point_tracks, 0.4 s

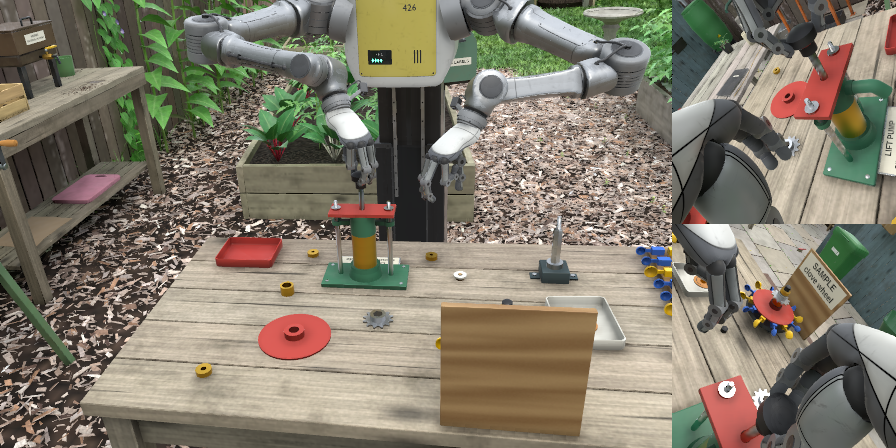R 53 -106 1311, 7 89 44, 42 38 -83, 32, tips 14 25 134, 26 73 135, 6 72 135, -11 45 63. L 238 -77 1324, 7 89 45, 82 -31 49, 69, tips 12 -8 134, 26 -93 135, 7 -93 135, -11 -43 71. Base. Camera 754, -7 -89 -44
0: (356.2, 121.7, 1.257)
1: (354.1, 171.1, 1.332)
2: (364.7, 178.3, 1.289)
3: (0.014, 0.025, 0.134)
4: (0.026, 0.073, 0.135)
5: (0.006, 0.072, 0.135)
6: (-0.011, 0.045, 0.063)
10: (443.0, 136.7, 1.270)
11: (456.8, 183.0, 1.345)
12: (427.5, 194.1, 1.302)
13: (0.012, -0.008, 0.134)
14: (0.026, -0.093, 0.135)
15: (0.007, -0.093, 0.135)
16: (-0.011, -0.043, 0.071)
base: (0.000, 0.000, 0.000)

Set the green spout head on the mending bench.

0: (356.1, 118.9, 1.255)
1: (355.4, 169.6, 1.323)
2: (362.9, 174.7, 1.293)
3: (0.016, 0.056, 0.124)
4: (0.024, 0.058, 0.131)
5: (0.006, 0.057, 0.130)
6: (-0.011, 0.046, 0.060)
10: (443.0, 136.7, 1.270)
11: (456.9, 182.9, 1.346)
12: (427.5, 194.2, 1.302)
14: (0.025, -0.093, 0.135)
15: (0.007, -0.094, 0.135)
16: (-0.011, -0.043, 0.070)
